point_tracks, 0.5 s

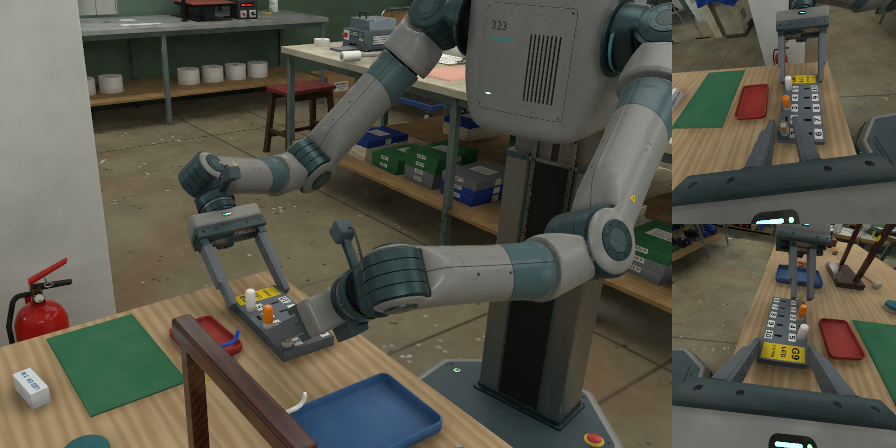R -132 118 1130, 44 80 -41, -84 20 -51, 87. L -72 155 987, -55 35 76, 72 -26 64, 31. Camera 573, 2 -92 -39
0: (229.9, 235.2, 1.179)
1: (284.3, 284.9, 1.157)
2: (227.4, 300.8, 1.103)
10: (330.3, 307.5, 0.896)
11: (299.2, 322.3, 1.003)
12: (272.8, 334.6, 0.971)

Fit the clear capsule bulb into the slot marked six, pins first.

0: (230.1, 235.0, 1.179)
1: (282.0, 285.4, 1.155)
2: (230.2, 299.9, 1.105)
10: (329.1, 308.4, 0.898)
11: (297.5, 323.5, 1.004)
12: (272.7, 335.1, 0.974)
